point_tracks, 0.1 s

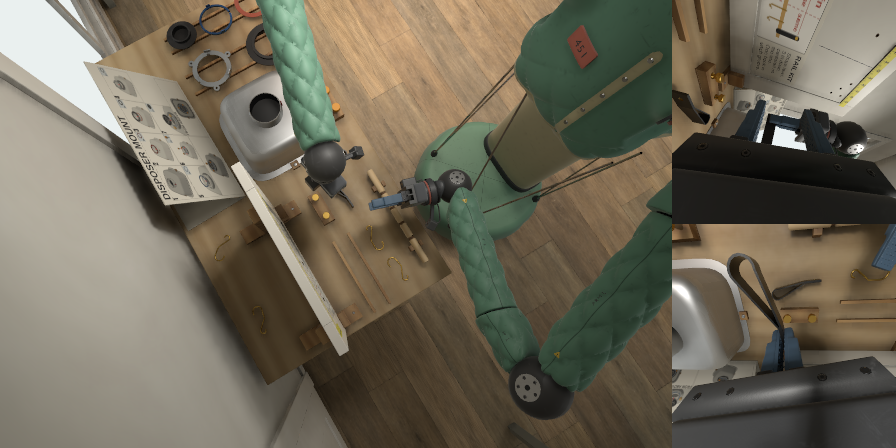R -33 -108 1119, -5 11 99, 66 75 -5, 4. L 99 -49 1116, -97 23 -6, 5 -7 -100, 50. Base. Camera 1261, -1 -16 -99
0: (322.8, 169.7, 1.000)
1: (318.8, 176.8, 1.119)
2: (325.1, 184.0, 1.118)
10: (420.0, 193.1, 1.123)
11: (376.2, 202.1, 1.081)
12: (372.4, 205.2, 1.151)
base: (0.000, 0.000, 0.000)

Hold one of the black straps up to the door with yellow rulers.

0: (320.1, 173.5, 0.991)
1: (317.5, 180.0, 1.111)
2: (321.7, 186.9, 1.109)
10: (420.0, 193.1, 1.123)
11: (376.1, 202.0, 1.081)
12: (372.4, 205.1, 1.151)
